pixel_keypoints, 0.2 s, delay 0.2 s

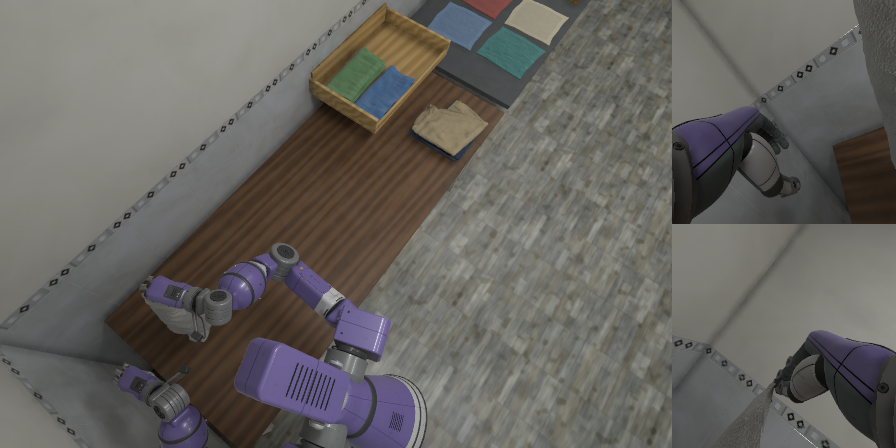R -507 188 1087, -71 7 70, -64 -49 -60, 0, tips 15 44 123, 23 49 125, 7 48 126, -12 47 122. L -582 440 1182, -40 23 89, 84 47 25, 44, tips 15 -17 124, 21 -76 125, 4 -76 125, -12 -77 122. Base. Camera 1583, 2 -41 -91

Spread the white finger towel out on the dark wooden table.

R331604493317604496307598492t504528486i495480490m498490495r500501500 L301728500314729501291714499t500501500m500499500r500500500 B500500500
